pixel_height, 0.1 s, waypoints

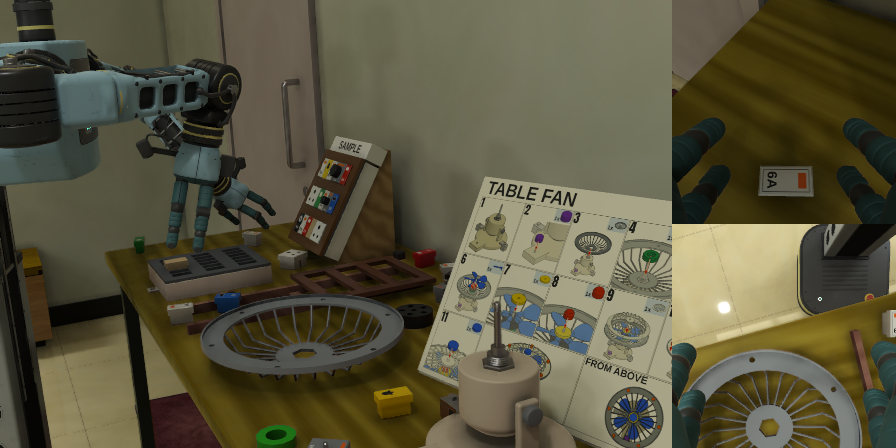R -241 270 1150, -25 97 -4, -15 0 99, 112, tips 19 -66 131, 19 66 131, -19 66 131, -19 -66 131. L -227 410 1855, 42 69 59, 81 1 -59, 77, tips 19 47 131, 19 -47 131, -19 -47 131, -19 47 131. Base. Camera 481, -1 23 97, 100 6 0

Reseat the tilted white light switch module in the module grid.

R186230211500500499500 L253217065485501509501i500500500m500501500r500499500 B500500500
